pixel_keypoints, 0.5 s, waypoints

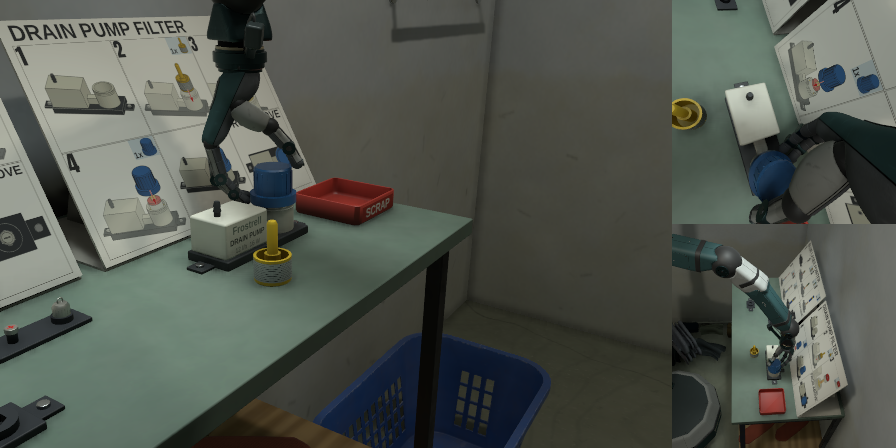R -87 -59 826, 58 77 25, -81 54 22, 68, tips 16 5 125, 22 88 126, 4 88 126. Base. Camera 1122, 2 -94 -33

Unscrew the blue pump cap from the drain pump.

R408304575445405470421448541t499499500i499502500m500503500 B500500500
